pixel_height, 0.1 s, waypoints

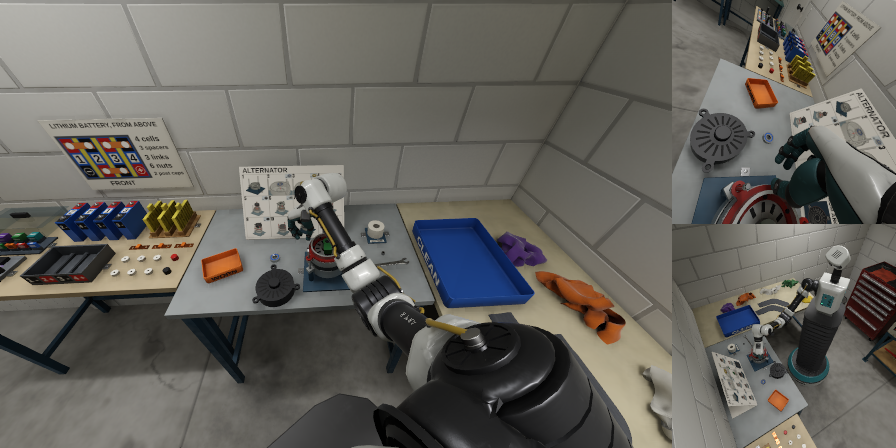R -107 550 563, 5 100 -3, -90 6 43, 19, tips 15 30 125, 24 64 125, 6 64 125, -10 40 66, -22 39 59. Base. Head -37 41. Camera 733, 0 66 75, 100 0 0

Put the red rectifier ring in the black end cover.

R311233171500503499501t500499500i500500500m500500500r500500500l500500500 B500499500
